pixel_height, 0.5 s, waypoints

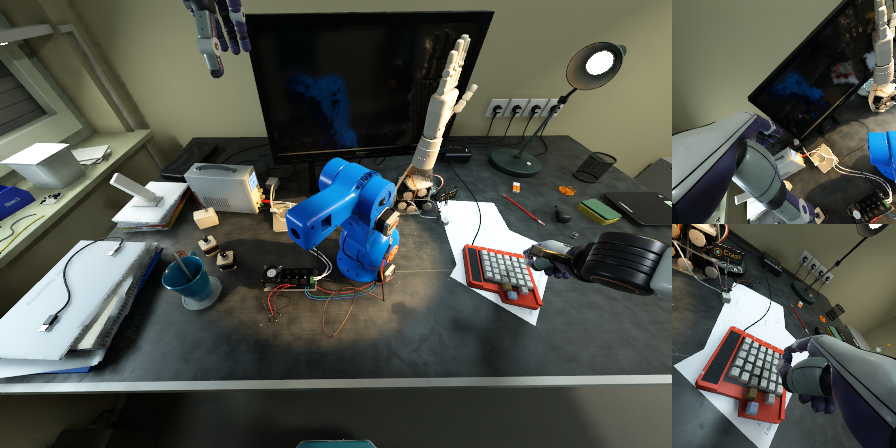R 457 476 285, -1 100 0, 53 1 85, 0, tips 33 78 95, 29 111 116, 5 29 74, -8 26 69, -19 28 65. L -140 68 374, 0 100 0, 1 0 -100, 93, tips 15 10 122, 21 -103 119, 4 -105 123, -13 -106 119, -28 -102 98. Camera 577, 0 73 68, 100 0 0

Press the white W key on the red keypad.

R528277084501502500500t500500500m500500500r500500500l501500500 L229051509
